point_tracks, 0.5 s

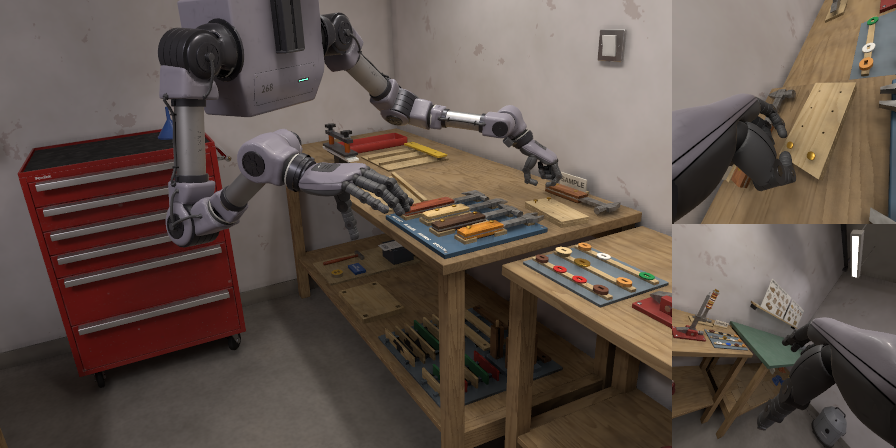R 70 -9 914, 60 79 11, 68 -43 -60, 96, tips 15 -12 123, 26 105 124, 5 106 125, -16 106 122, -40 102 103. L 608 -111 1630, 8 93 35, -92 -7 38, 10, tips 15 -29 108, 22 -64 110, 5 -44 74, -11 -40 66, -27 -38 60. Base. Camera 606, -8 -93 -36
0: (334.0, 159.0, 0.901)
1: (352.9, 232.0, 0.949)
2: (403.5, 201.6, 0.880)
3: (0.015, -0.012, 0.123)
4: (0.026, 0.105, 0.124)
5: (0.005, 0.106, 0.125)
6: (-0.016, 0.106, 0.122)
7: (-0.040, 0.102, 0.103)
10: (542.9, 145.6, 1.587)
11: (535.2, 185.2, 1.635)
12: (546.1, 185.7, 1.624)
13: (0.015, -0.029, 0.108)
14: (0.022, -0.064, 0.110)
15: (0.005, -0.044, 0.074)
16: (-0.011, -0.040, 0.066)
17: (-0.027, -0.038, 0.060)
base: (0.000, 0.000, 0.000)

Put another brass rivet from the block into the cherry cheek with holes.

0: (334.0, 159.0, 0.901)
1: (353.0, 232.0, 0.949)
2: (403.6, 201.6, 0.879)
10: (550.5, 149.9, 1.596)
11: (542.6, 189.1, 1.645)
12: (553.6, 189.6, 1.634)
13: (0.015, -0.028, 0.108)
15: (0.005, -0.044, 0.073)
16: (-0.012, -0.041, 0.066)
17: (-0.027, -0.038, 0.059)
